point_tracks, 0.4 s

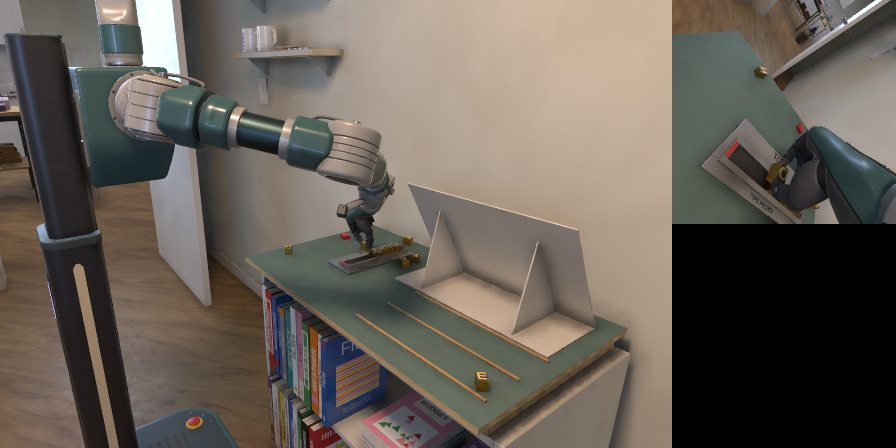R 79 50 1254, 28 84 46, -57 -24 78, 11, tips 15 29 124, 15 64 125, 7 45 63, -10 43 56, -22 42 51. Base. Camera 569, -1 -95 -32
0: (352.5, 203.5, 1.198)
1: (367.6, 242.9, 1.242)
2: (360.6, 239.8, 1.266)
3: (0.015, 0.029, 0.124)
4: (0.015, 0.064, 0.125)
5: (0.007, 0.045, 0.063)
6: (-0.010, 0.043, 0.056)
7: (-0.022, 0.042, 0.051)
base: (0.000, 0.000, 0.000)

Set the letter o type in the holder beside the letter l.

0: (350.9, 210.9, 1.207)
1: (366.6, 249.6, 1.248)
2: (362.0, 248.0, 1.264)
3: (0.015, 0.039, 0.121)
4: (0.016, 0.055, 0.122)
7: (-0.021, 0.042, 0.051)
